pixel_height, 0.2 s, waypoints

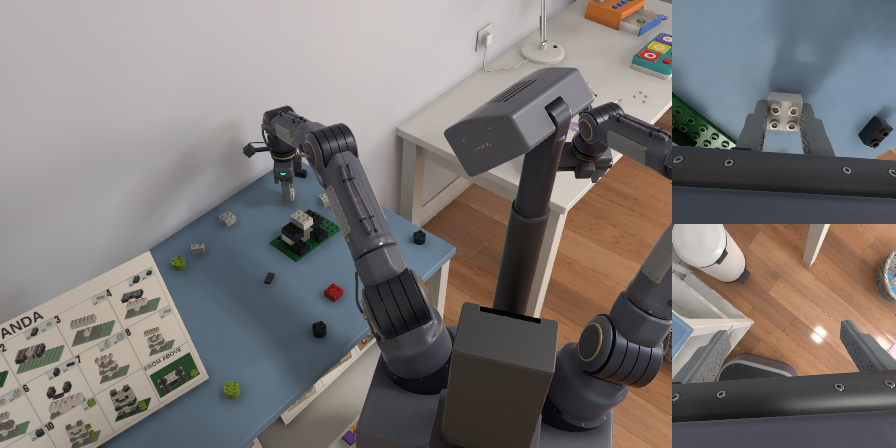R 490 974 1182, -1 92 39, 100 1 2, 110. L -166 1158 1375, 0 100 0, 2 0 100, 30. Base. Camera 1193, -2 68 73, 100 3 0

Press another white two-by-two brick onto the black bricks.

R567177219500500500500 L286189067500484500470 B500500500
